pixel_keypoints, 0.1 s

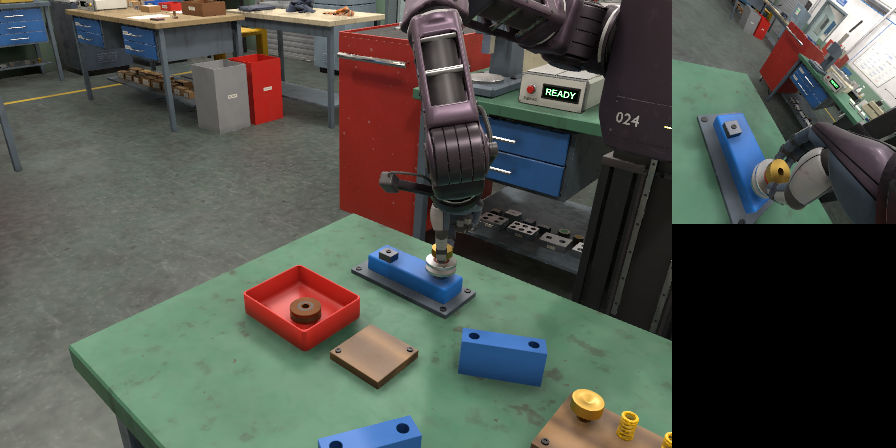R 152 35 777, 0 89 45, 29 -43 85, 23, tips 12 20 104, 20 56 105, 5 55 105, -9 36 47, -18 35 43. Base. Camera 1284, -1 -89 -45

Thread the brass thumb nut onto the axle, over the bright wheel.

R611418501597541513610530488t503516496i499494498m501493497r500499500l501499501 B500500500
